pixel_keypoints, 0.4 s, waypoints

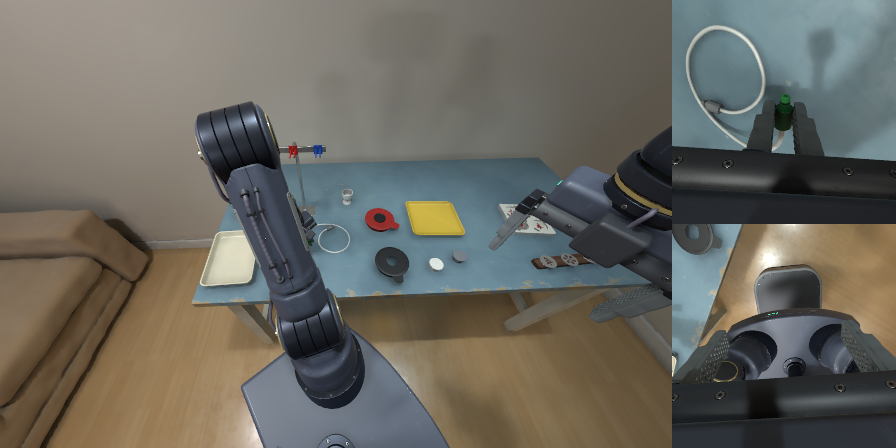R 263 60 280, 0 65 76, 60 61 -52, 110. L -100 63 805, 24 52 82, -74 64 -19, 17. Camera 746, 0 -64 -77

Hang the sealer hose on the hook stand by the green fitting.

R809468499658521500771634500 L446483427468507438469499434
